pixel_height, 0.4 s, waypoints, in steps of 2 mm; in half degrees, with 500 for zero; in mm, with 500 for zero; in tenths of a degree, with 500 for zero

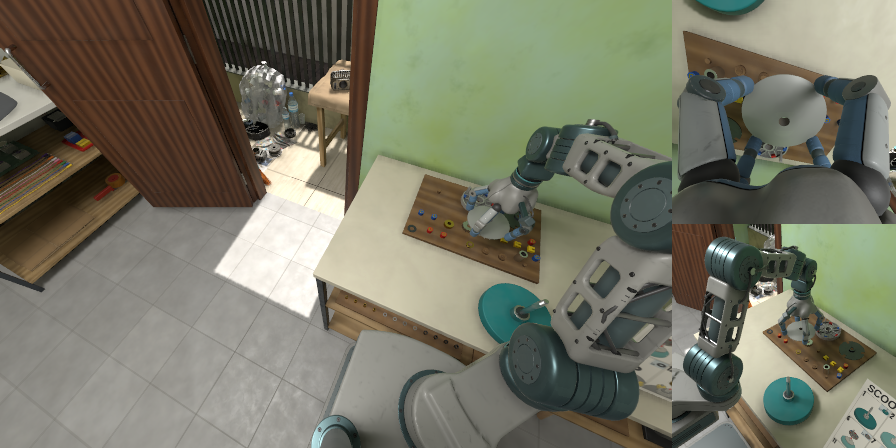R 435 599 417, 1 100 1, -59 0 81, 106, tips 0 -63 157, 63 0 157, 0 62 157, -62 0 157. Base. Camera 1542, 0 83 56, 100 0 0

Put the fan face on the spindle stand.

R533269485499500500485t500518498i471500496m500471496r529500495 B500500500
